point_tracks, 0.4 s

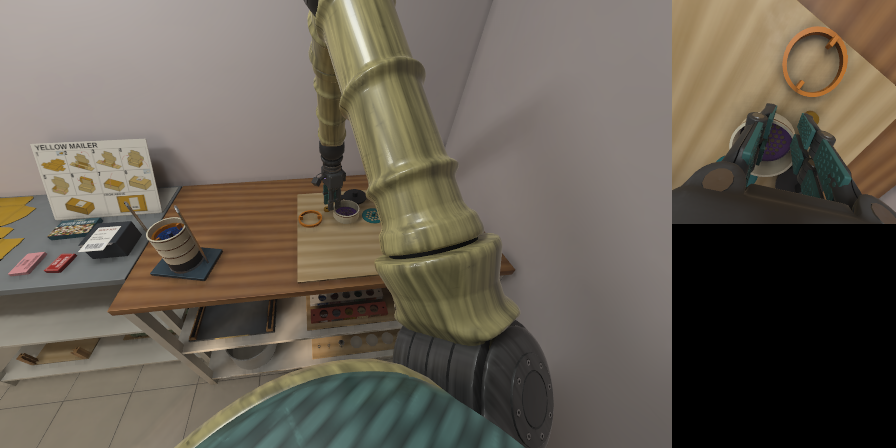R -15 -86 954, -1 73 68, -40 -63 67, 31. Base. Head -44 43. Camera 677, 0 -73 -68
0: (331.0, 174.8, 0.872)
1: (333.7, 205.0, 0.938)
2: (328.7, 197.6, 0.971)
base: (0.000, 0.000, 0.000)
head: (-0.767, 0.751)

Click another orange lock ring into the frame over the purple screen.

0: (309.2, 179.1, 0.868)
1: (313.7, 209.3, 0.932)
2: (309.1, 201.4, 0.968)
